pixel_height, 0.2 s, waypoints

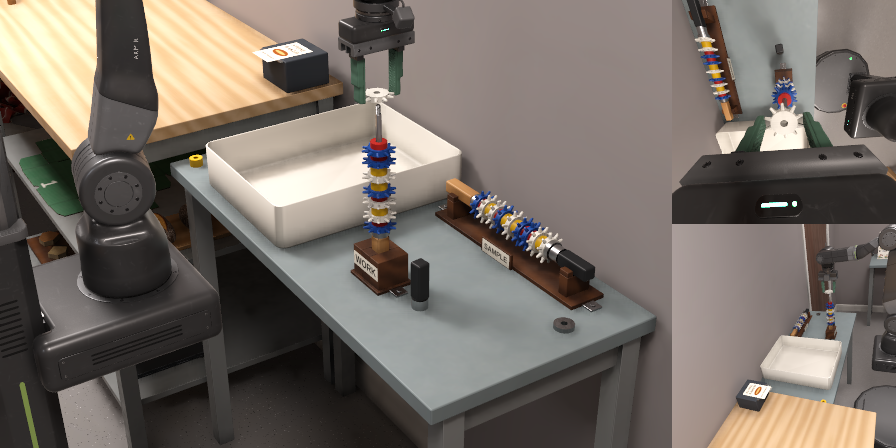R 43 635 1568, 0 100 0, -86 0 -51, 54. Base. Camera 979, -2 49 87, 100 4 0

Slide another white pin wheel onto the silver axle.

R377092343500501499490 B500500500
